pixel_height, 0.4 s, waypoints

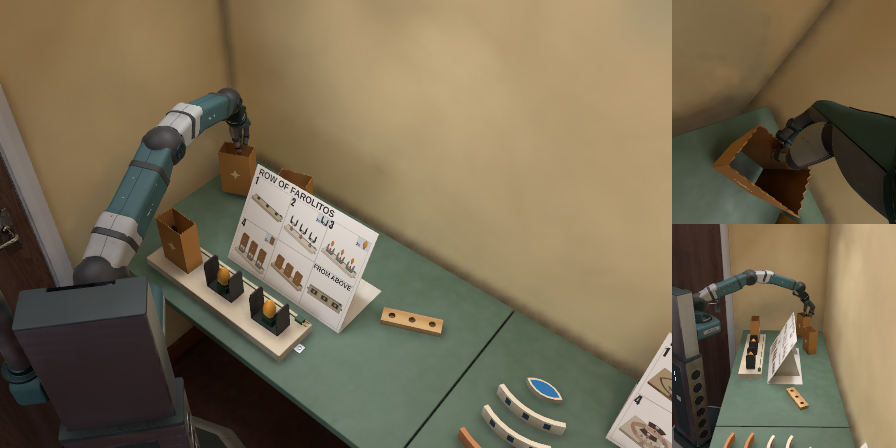R -270 1294 1629, -2 98 -19, 25 19 95, 0, tips 16 40 124, 24 53 125, 7 53 125. Base. Camera 1451, 2 70 71, 100 -2 0

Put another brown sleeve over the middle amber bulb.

R238144189500500500500t501505498i499498499m499497498 B501500500
